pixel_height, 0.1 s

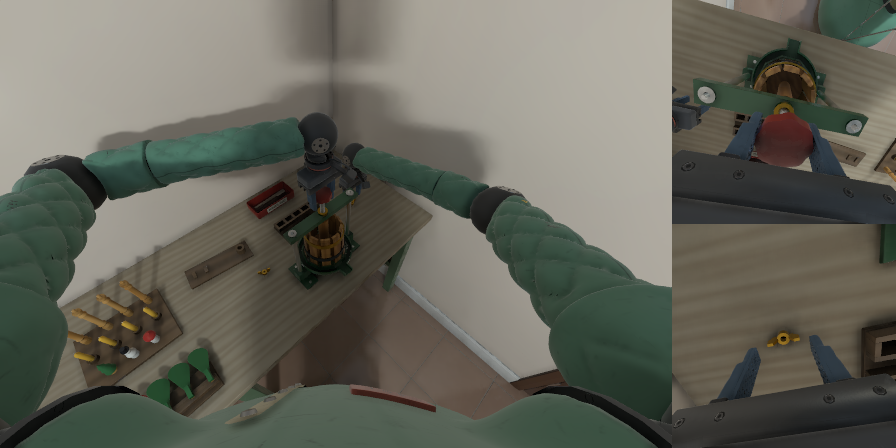R 68 811 767, 0 100 0, -73 0 -69, 62. L -39 546 502, 0 100 0, -72 0 -69, 53. Base. Head 0 52. Camera 862, 0 79 61, 100 0 0

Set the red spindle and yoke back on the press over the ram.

R351195051 L321200312500502500487 B500500500 E500499
